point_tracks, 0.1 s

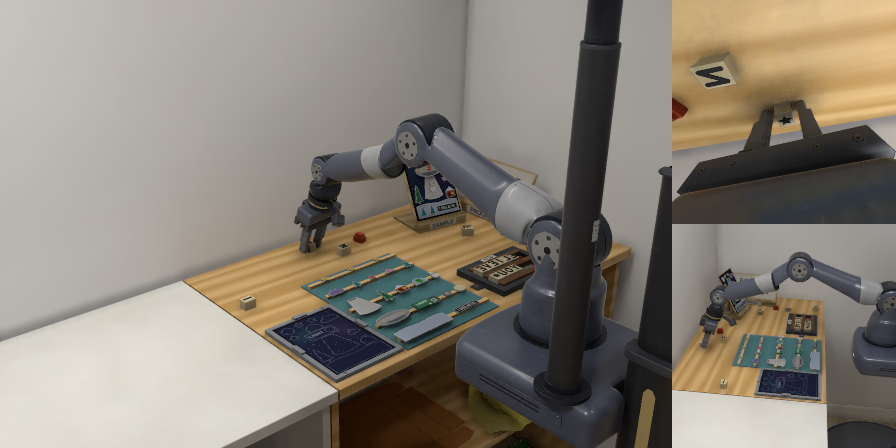R -63 52 1991, -22 80 56, -68 29 -67, 37. Base. Camera 844, -1 -92 -39
0: (319.4, 204.5, 1.924)
1: (317.4, 240.3, 2.011)
2: (301.3, 247.3, 1.972)
base: (0.000, 0.000, 0.000)

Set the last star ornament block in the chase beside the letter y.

0: (319.5, 204.2, 1.924)
1: (314.7, 241.1, 2.004)
2: (304.2, 245.8, 1.979)
